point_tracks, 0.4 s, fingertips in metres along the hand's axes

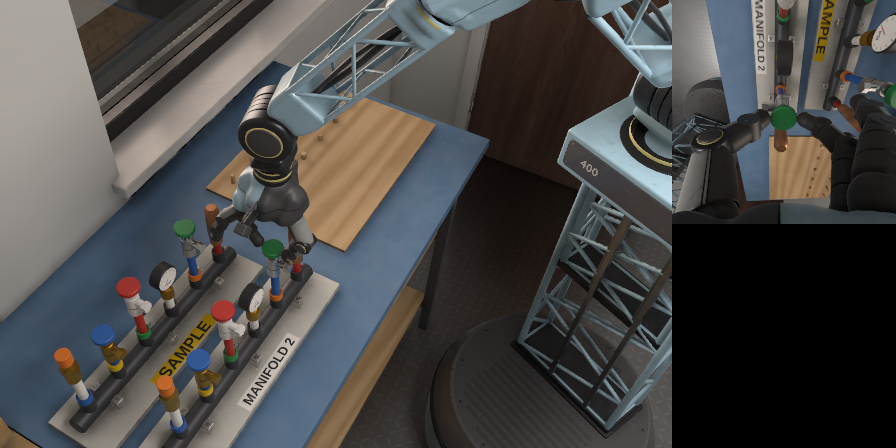R -108 34 1193, -7 63 77, -87 -42 26, 36, tips 0 -31 175, 30 94 176, 0 28 178, -30 96 176. Base. Camera 1154, 2 -66 -75
0: (271.7, 196.8, 1.100)
1: (285.5, 250.2, 1.186)
2: (257.7, 236.2, 1.200)
3 thumb: (0.000, -0.031, 0.175)
4 index: (0.030, 0.094, 0.176)
5 middle: (0.000, 0.028, 0.178)
6 ring: (-0.030, 0.096, 0.176)
base: (0.000, 0.000, 0.000)

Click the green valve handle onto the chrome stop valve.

0: (277.5, 177.7, 1.059)
1: (300.2, 238.9, 1.140)
2: (253.9, 215.9, 1.163)
3 thumb: (0.000, -0.050, 0.176)
4 index: (0.030, 0.118, 0.161)
5 middle: (0.000, 0.046, 0.178)
6 ring: (-0.030, 0.122, 0.159)
